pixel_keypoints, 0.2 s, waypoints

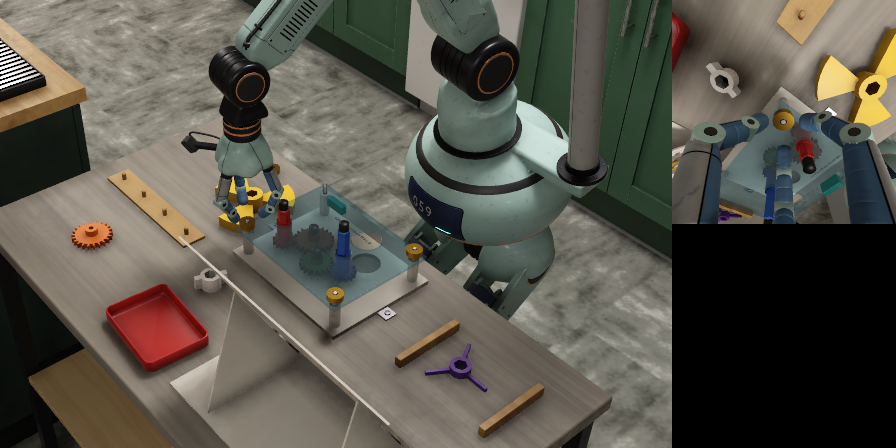R -149 -27 1661, -1 78 63, 67 -46 58, 38, tips 0 -27 147, 23 13 146, -23 13 146. Base. Camera 1115, 2 -78 -63

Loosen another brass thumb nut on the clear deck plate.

R407394504397494503424469505t500501500i500500500m500500500 B500500500
